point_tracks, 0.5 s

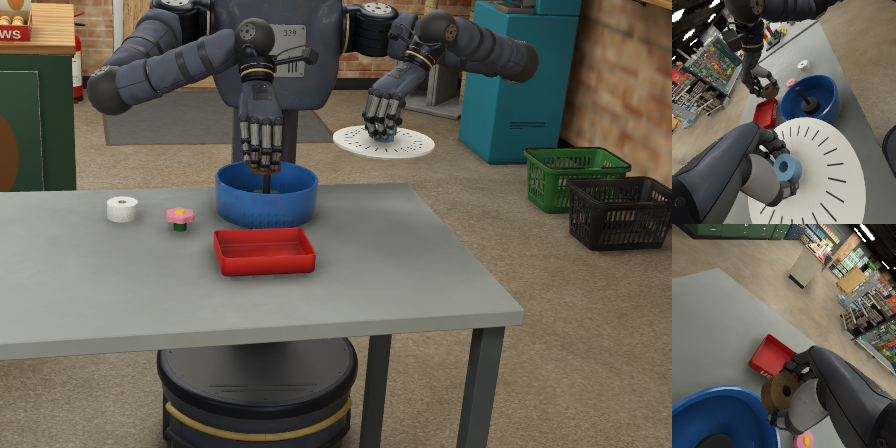R -124 -119 1710, -7 92 39, 22 39 -89, 48, tips 14 14 124, 21 76 126, 4 77 126, -12 70 122, -28 88 110. L 93 -184 1852, -7 92 38, 78 -19 60, 32, tips 15 -23 124, 20 -70 125, 4 -70 125, -12 -65 122, -28 -66 109. Base. Camera 692, 7 -92 -38
0: (269.5, 92.9, 1.664)
1: (263.4, 151.3, 1.741)
2: (269.4, 163.8, 1.680)
3: (0.014, 0.014, 0.124)
4: (0.021, 0.076, 0.126)
5: (0.004, 0.077, 0.126)
6: (-0.012, 0.070, 0.122)
7: (-0.028, 0.088, 0.110)
10: (388.2, 68.6, 1.807)
11: (392.5, 127.3, 1.868)
12: (372.5, 130.7, 1.836)
13: (0.015, -0.023, 0.124)
14: (0.020, -0.070, 0.125)
15: (0.004, -0.070, 0.125)
16: (-0.012, -0.065, 0.122)
17: (-0.028, -0.066, 0.109)
base: (0.000, 0.000, 0.000)

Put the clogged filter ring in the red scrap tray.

0: (267.2, 113.9, 1.613)
1: (267.5, 175.0, 1.683)
2: (261.2, 184.9, 1.635)
3: (0.016, 0.047, 0.117)
4: (0.020, 0.057, 0.121)
5: (0.004, 0.064, 0.122)
7: (-0.028, 0.089, 0.110)
10: (388.3, 68.4, 1.806)
11: (389.8, 127.6, 1.863)
12: (375.5, 130.0, 1.841)
13: (0.016, -0.039, 0.120)
14: (0.021, -0.061, 0.123)
15: (0.004, -0.062, 0.122)
17: (-0.027, -0.066, 0.109)
